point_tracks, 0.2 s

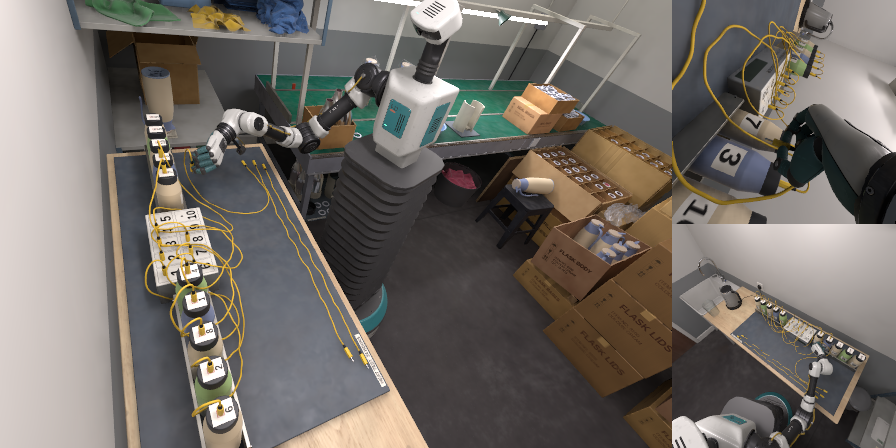R -452 -176 1049, -88 44 -18, 46 69 -56, 0, tips 18 35 106, 19 56 108, 7 45 63, -10 43 56, -22 42 51. Base. Camera 870, 21 -70 -68
0: (224.8, 150.4, 1.071)
1: (187.5, 164.1, 1.055)
2: (189.0, 168.0, 1.043)
3: (0.018, 0.035, 0.106)
4: (0.019, 0.056, 0.108)
5: (0.007, 0.045, 0.063)
6: (-0.010, 0.043, 0.056)
7: (-0.022, 0.042, 0.051)
base: (0.000, 0.000, 0.000)

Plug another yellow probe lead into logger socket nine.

0: (228.3, 161.0, 1.040)
1: (190.3, 176.6, 1.020)
2: (192.1, 180.6, 1.010)
3: (0.018, 0.040, 0.104)
4: (0.021, 0.049, 0.104)
5: (0.007, 0.045, 0.062)
6: (-0.011, 0.043, 0.055)
7: (-0.021, 0.041, 0.052)
